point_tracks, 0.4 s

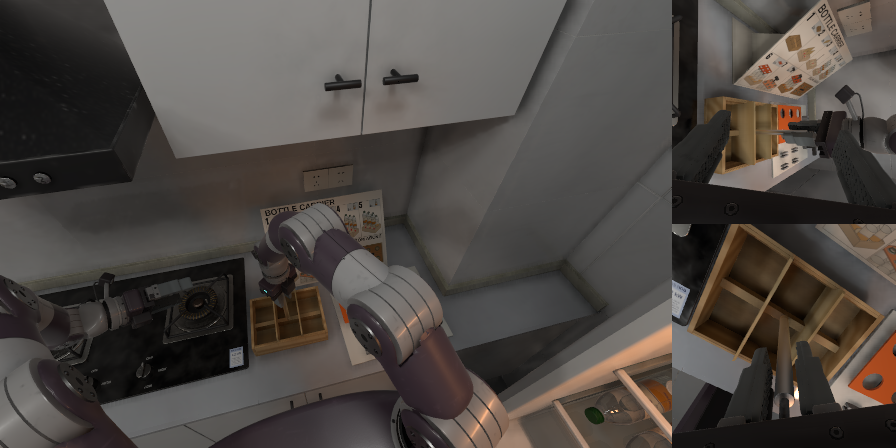R -153 214 869, 0 68 73, 57 -60 56, 24. L -389 171 753, 66 -15 74, 58 -52 -63, 94. Base. Head -16 47. Camera 1747, 0 -69 -73
0: (276.1, 273.6, 0.781)
1: (276.7, 302.7, 0.856)
2: (287.0, 291.4, 0.881)
10: (123.3, 308.5, 0.665)
11: (185.7, 282.0, 0.718)
12: (174.2, 299.5, 0.789)
base: (0.000, 0.000, 0.000)
head: (-0.271, 0.814)

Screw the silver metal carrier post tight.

0: (276.3, 273.9, 0.782)
1: (277.4, 303.0, 0.857)
2: (286.7, 291.0, 0.883)
10: (123.2, 308.6, 0.665)
11: (185.6, 282.1, 0.717)
12: (174.1, 299.5, 0.789)
